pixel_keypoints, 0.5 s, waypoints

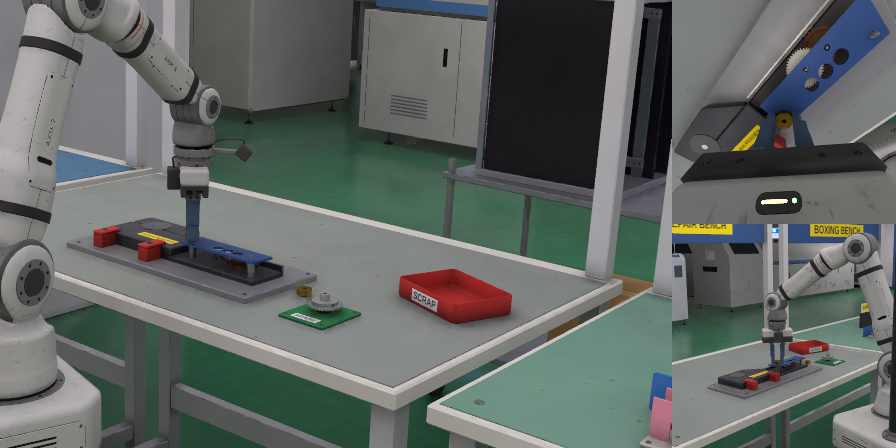R -251 13 1958, -5 97 25, 17 26 -95, 23. Camera 592, 5 -97 -25

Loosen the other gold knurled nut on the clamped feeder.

R359409500345505499368515502
